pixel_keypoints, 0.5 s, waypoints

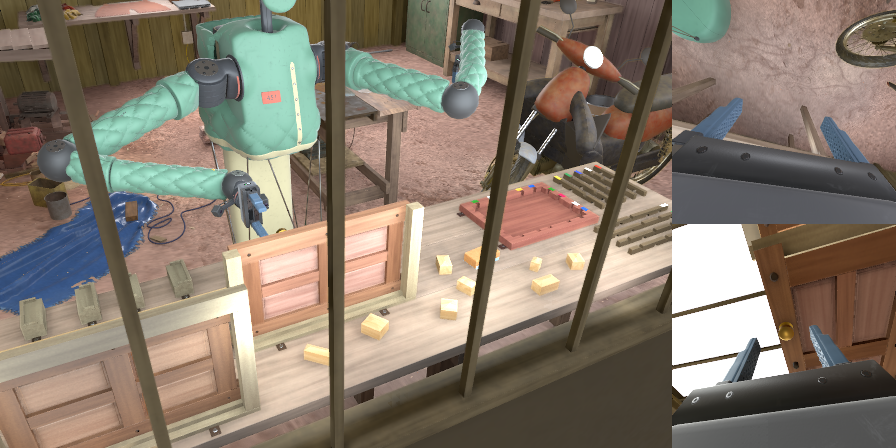R -185 -5 1437, 43 48 -76, 1 84 54, 70. L 521 -559 2287, 0 84 54, 86 -27 43, 110. Base. Camera 1038, 0 -84 -54

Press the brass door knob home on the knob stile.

R391453521404464525406504521 L632246500640287500616295500 B499500500
